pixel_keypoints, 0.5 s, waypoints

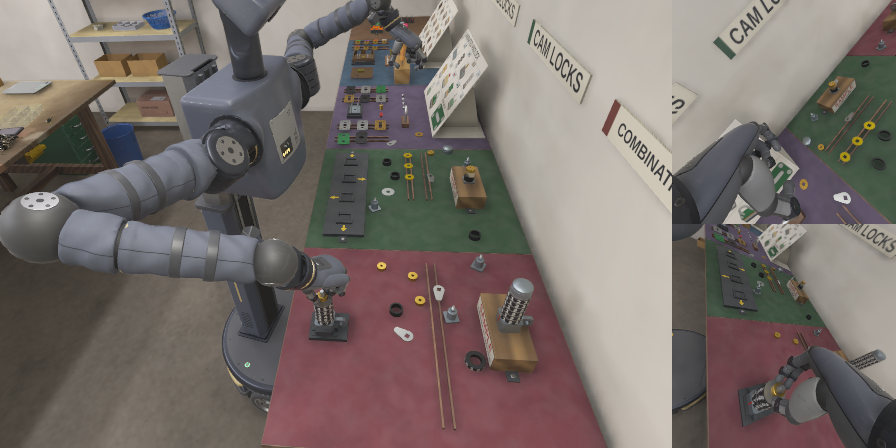R -28 142 797, 0 71 70, 74 -47 48, 17, tips 15 31 124, 24 64 126, 6 62 125, -10 43 56, -22 42 51. L 230 -498 1276, 5 75 66, -92 -23 33, 29, tips 16 -16 107, 16 -78 108, 6 -43 74, -10 -41 66, -21 -39 60. Camera 753, -5 -75 -66

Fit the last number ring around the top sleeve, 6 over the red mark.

R479514462474591456493570466t500493500i500507500m500507501r500498505l500498505 L572211500563269499576271501t500500500i500500500m500500500l500500500
